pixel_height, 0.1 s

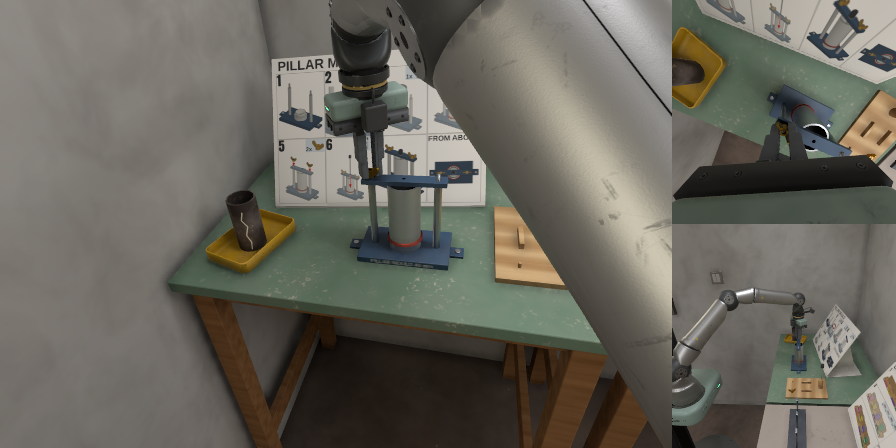R 20 304 583, 0 100 0, 97 0 26, 12. Camera 460, -6 57 82, 99 11 0

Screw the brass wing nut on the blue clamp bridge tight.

R369167156500499500530
